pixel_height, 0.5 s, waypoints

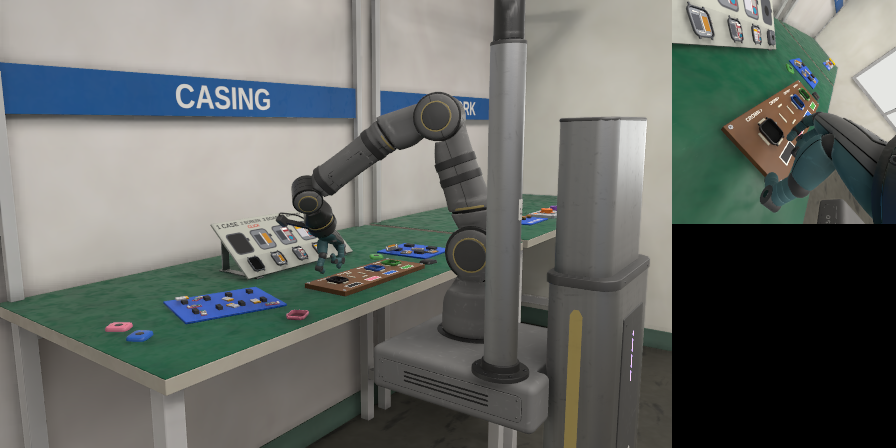R -18 312 1299, -3 100 1, 57 0 82, 34, tips 13 7 92, 13 71 93, 5 37 62. Base. Camera 364, 0 15 99, 100 2 0

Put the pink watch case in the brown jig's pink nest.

R299299032499461496499t500500501i500500500m500500499 B500500500
